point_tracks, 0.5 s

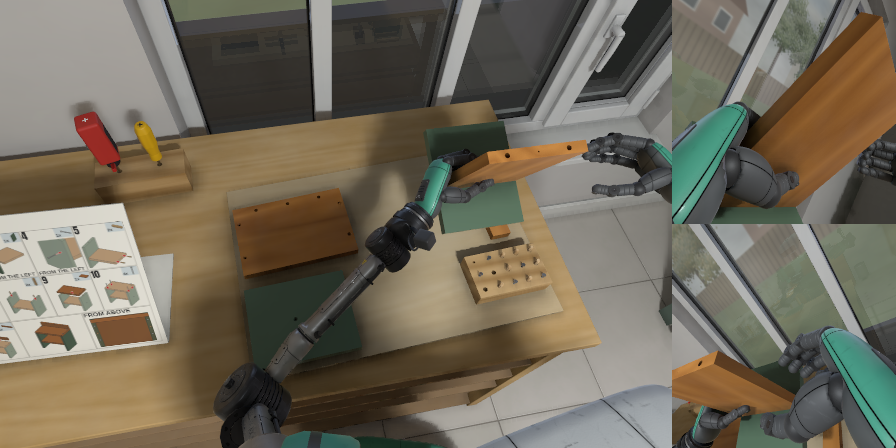R 424 -91 747, -97 8 23, 0 -94 33, 56, tips 15 11 125, 21 83 125, 4 83 125, -13 83 122, -28 85 109. L 264 -90 806, 96 -16 22, 15 99 7, 11, tips 13 -31 124, 18 -58 125, 0 -56 124, -12 -54 121, -27 -53 109. Base. Camera 880, 1 -50 -87
0: (680.8, 159.0, 0.719)
1: (600.7, 188.8, 0.734)
2: (591.9, 146.5, 0.759)
3: (0.015, 0.011, 0.125)
4: (0.021, 0.083, 0.125)
5: (0.004, 0.083, 0.125)
6: (-0.013, 0.083, 0.122)
7: (-0.028, 0.085, 0.109)
10: (422.4, 181.3, 0.780)
11: (486.5, 180.6, 0.807)
12: (484.3, 163.0, 0.805)
13: (0.013, -0.031, 0.124)
14: (0.018, -0.058, 0.125)
15: (0.000, -0.056, 0.124)
16: (-0.012, -0.054, 0.121)
17: (-0.027, -0.053, 0.109)
base: (0.000, 0.000, 0.000)

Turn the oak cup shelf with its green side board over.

0: (679.7, 174.4, 0.741)
1: (605.4, 190.3, 0.735)
2: (596.8, 152.9, 0.773)
3: (0.014, 0.011, 0.125)
6: (-0.013, 0.084, 0.122)
10: (428.7, 179.9, 0.824)
11: (494.8, 190.8, 0.825)
12: (493.7, 181.2, 0.834)
13: (0.012, -0.076, 0.099)
14: (0.020, -0.034, 0.114)
15: (0.005, -0.040, 0.115)
16: (-0.011, -0.049, 0.118)
17: (-0.027, -0.054, 0.109)
